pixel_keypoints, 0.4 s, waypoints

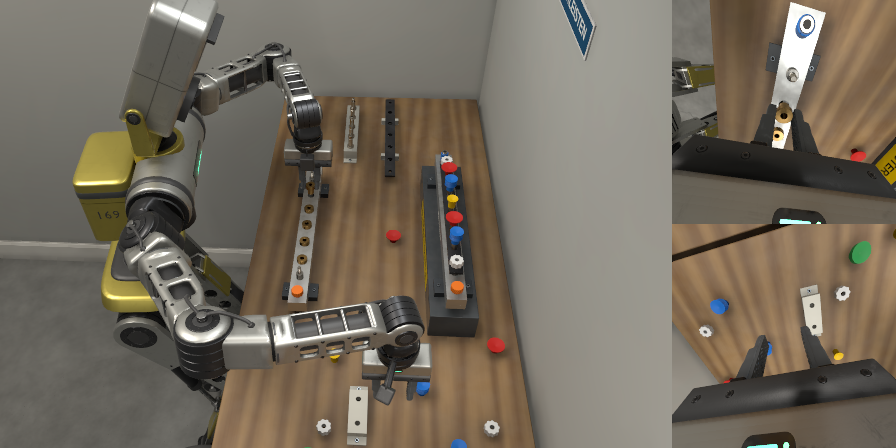R 100 292 1090, 1 70 71, -100 -3 5, 46. L -63 -101 1551, 1 70 71, 100 4 -5, 22. Base. Camera 1113, -2 -70 -71

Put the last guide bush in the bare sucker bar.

R560691500 L471385502480441502467441502 B500500500
